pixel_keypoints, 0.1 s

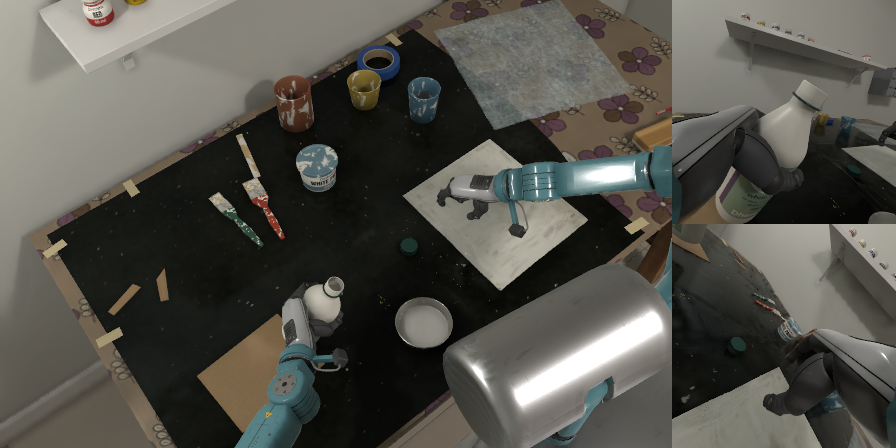R 251 -31 1398, -10 40 91, -90 -43 9, 31, tips 15 15 124, 15 79 126, 6 43 74. L -16 144 1249, 56 -23 80, 63 74 -23, 36, tips 15 -17 122, 21 -71 122, 3 -66 127. Camera 1222, -6 -58 -81

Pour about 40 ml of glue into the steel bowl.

R636437500631485500607467500t500500500i500501500m500500500 L422665497475636489460612489t505455485i500517497m502524490
